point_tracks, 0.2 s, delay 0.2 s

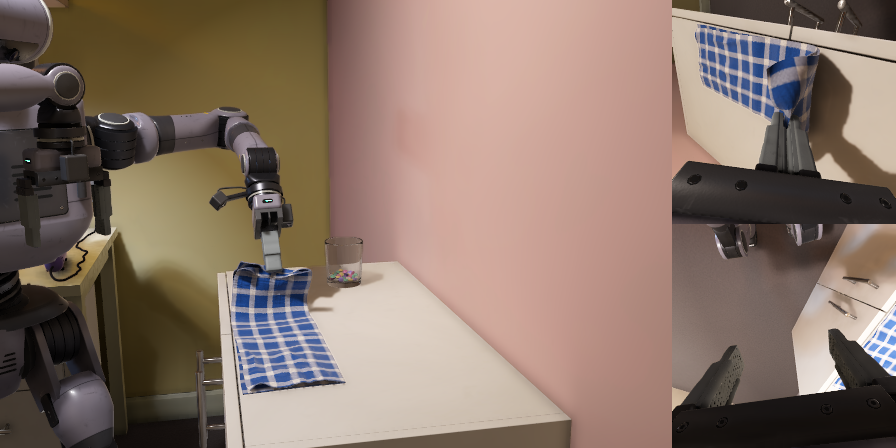R -388 12 996, 1 98 20, 70 -15 70, 94. L -112 76 1226, 15 92 -37, -14 39 91, 5. Camera 1207, -1 -98 -20
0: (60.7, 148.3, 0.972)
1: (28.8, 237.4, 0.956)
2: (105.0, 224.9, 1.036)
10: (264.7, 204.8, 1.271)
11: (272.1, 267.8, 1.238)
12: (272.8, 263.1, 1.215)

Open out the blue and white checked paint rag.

0: (60.6, 148.3, 0.972)
1: (28.6, 237.4, 0.956)
2: (104.9, 224.9, 1.036)
10: (264.9, 226.2, 1.335)
11: (270.7, 285.2, 1.291)
12: (271.2, 281.2, 1.274)
